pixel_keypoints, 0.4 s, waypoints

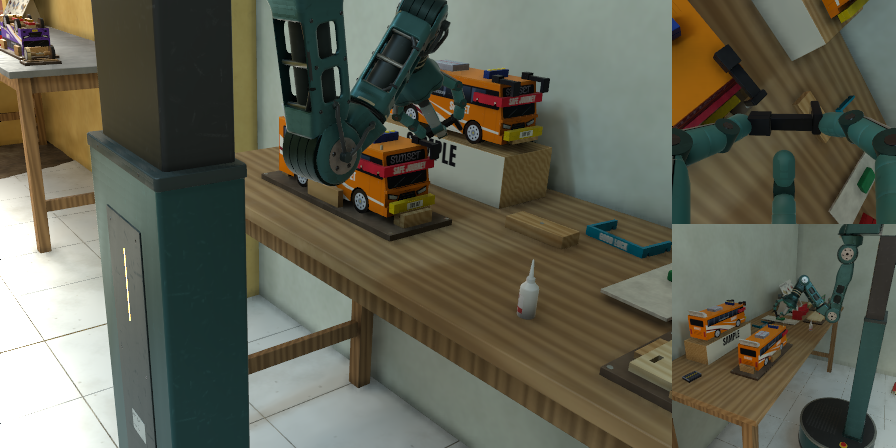R 185 -167 1254, 49 63 61, 80 -4 -60, 43, tips 0 -39 152, 36 21 152, -7 4 143. Base. Camera 481, 3 -93 -36

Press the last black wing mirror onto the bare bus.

R567257506569351495585360495t500526491i466483486m500500500 B500500500
